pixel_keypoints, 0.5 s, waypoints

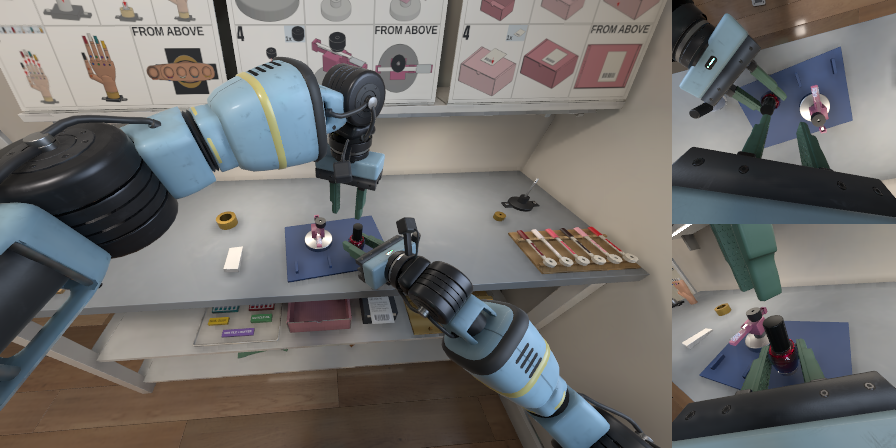R 44 41 516, -55 -30 78, 81 -40 42, 34. L 23 -30 469, 0 74 68, -92 -26 28, 38. Base. Head -1 43. Camera 1209, 0 -73 -68

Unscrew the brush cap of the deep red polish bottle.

R556571529511541531524529518 L531393536512467530539478530 B500500500 E500499
